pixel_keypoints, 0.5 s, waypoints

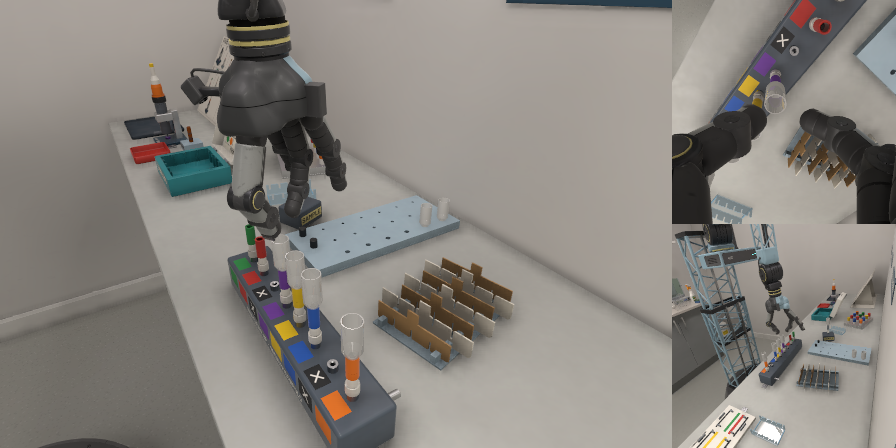R -65 -17 502, 4 85 53, 41 -49 76, 28, tips 0 -27 176, 30 105 172, 0 24 178, -30 100 174. Base. Camera 434, -2 -87 -50

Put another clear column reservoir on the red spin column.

R495292622494442606503418610t500500500i500518486m500501500r500524484 B500500500
